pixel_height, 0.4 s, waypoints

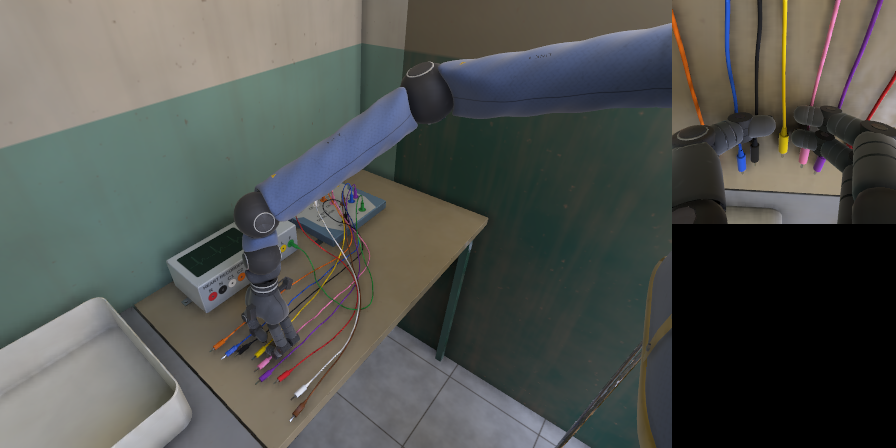R -180 774 550, -6 99 -9, 79 -1 -62, 19, tips 0 -21 158, 15 20 159, -15 20 160. Base. Camera 778, -1 60 80, 100 2 0

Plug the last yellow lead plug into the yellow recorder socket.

R261350002500500500501t500500500i500501501m500500500 B500500500
